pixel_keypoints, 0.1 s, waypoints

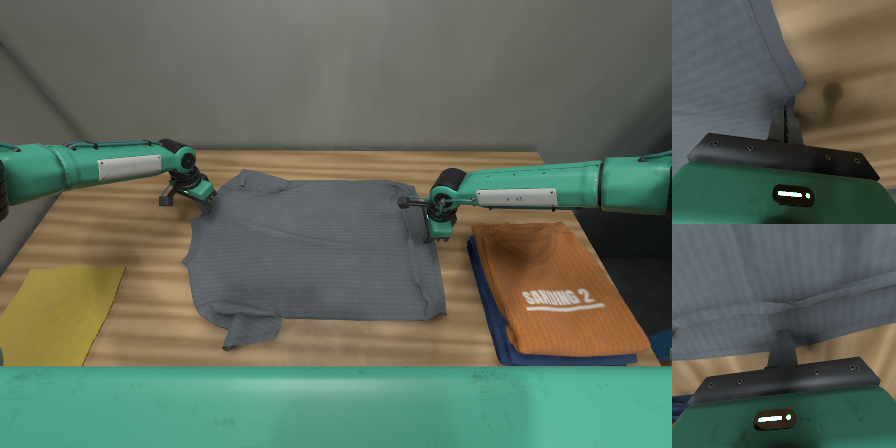R 254 41 824, 0 57 82, -1 -82 57, 0. L -388 -42 881, 0 58 81, -90 -35 25, 3. Base. Head 0 54. Camera 1510, 0 -58 -82

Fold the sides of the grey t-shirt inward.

R601482500590527497588514503 L354436499365475501374480499 B500500501 E503500
